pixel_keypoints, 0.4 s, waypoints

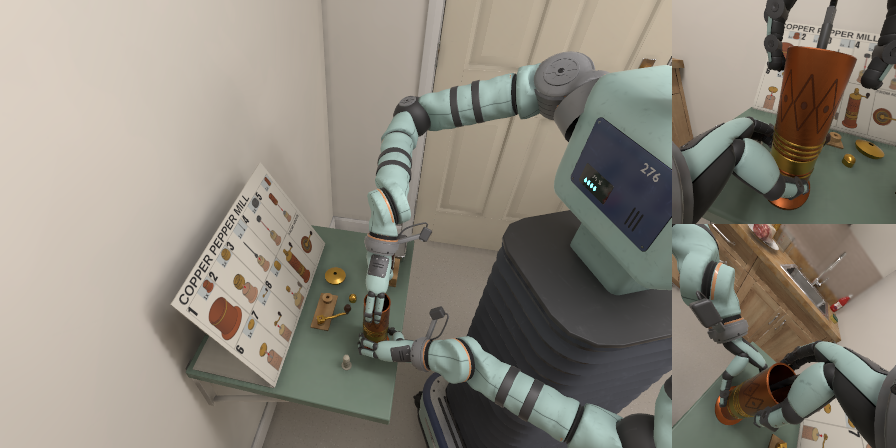R 86 159 806, 4 70 71, -32 68 -66, 63, tips 13 2 105, 20 77 105, 5 77 106. L 88 244 883, -28 -12 95, 93 -27 24, 47, tips 13 -10 104, 20 -69 105, 4 -69 105. Base. Camera 1686, -3 -71 -70

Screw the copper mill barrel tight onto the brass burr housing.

R543559497531595495551637500t500500500i500500500m500500500 L561699500549657498528669502t504463489i499519496m500519495 B500500500
